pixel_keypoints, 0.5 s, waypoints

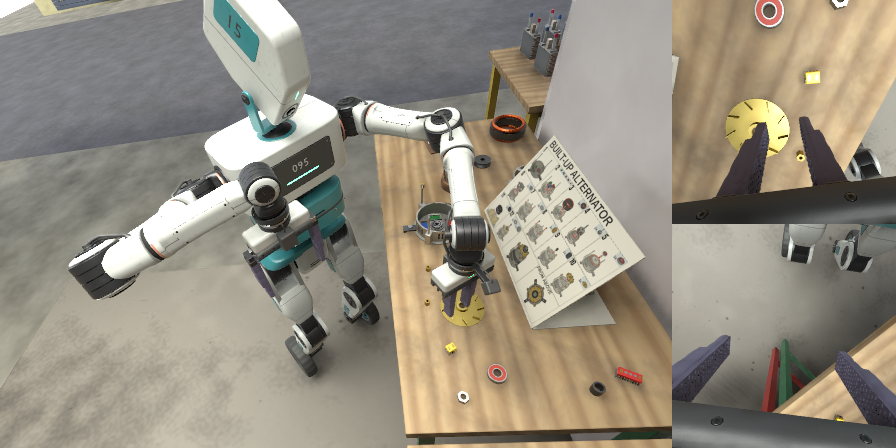R -90 108 810, 16 69 71, 78 -53 34, 128. L 288 194 859, 16 68 72, -87 43 -22, 38. Base. Camera 887, -16 -69 -71

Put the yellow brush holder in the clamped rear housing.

R445517500432599500485543500 L618633492604680493625663491 B500500500
